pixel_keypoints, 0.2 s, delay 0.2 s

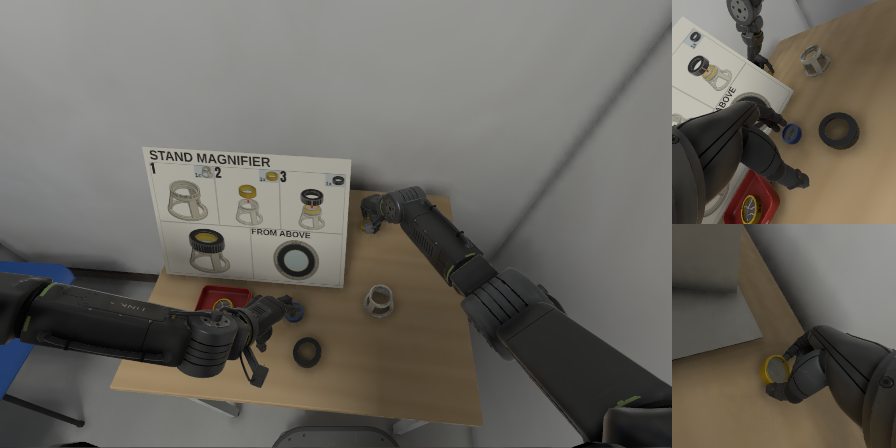R 88 -2 857, 0 59 81, -43 -73 53, 21, tips 13 15 104, 12 62 105, 5 36 59, -8 33 53, -17 32 47. L -115 203 639, 0 58 81, -53 69 -49, 71, tips 13 2 104, 20 -81 105, 5 -81 105, -8 -33 55, -18 -33 48. Base. Head 0 54. Camera 709, 0 -59 -81

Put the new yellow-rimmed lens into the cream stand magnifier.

R537452501535503505530492496t500513498i502485497m500500495r500500497l500500498 L463645473452703483484652471t500501500i500501500m500500500r500500500l500500501 B500500500
